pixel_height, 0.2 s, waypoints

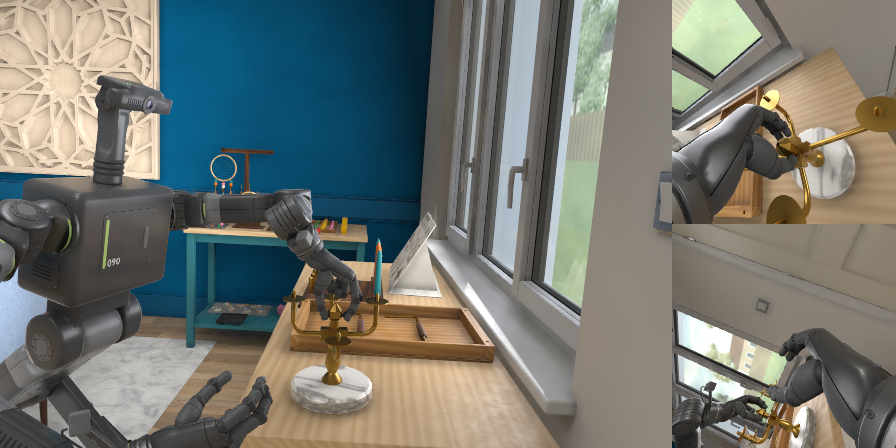R -119 331 661, 44 -42 80, 86 -5 -50, 50, tips 15 14 125, 24 79 125, 6 79 125, -10 40 66, -21 39 59. L 15 323 968, 0 100 -1, -98 0 -21, 31, tips 15 -24 124, 24 -69 125, 6 -70 126, -10 -40 60, -22 -41 53. Base. Camera 499, 1 14 99, 100 -5 0

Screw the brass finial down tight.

R241383168500500500499t500500500i500500500m500500500r500501500l500500500 L335313175501470500495t499500500i500505500m500506500r500500506l501502507 B500500500
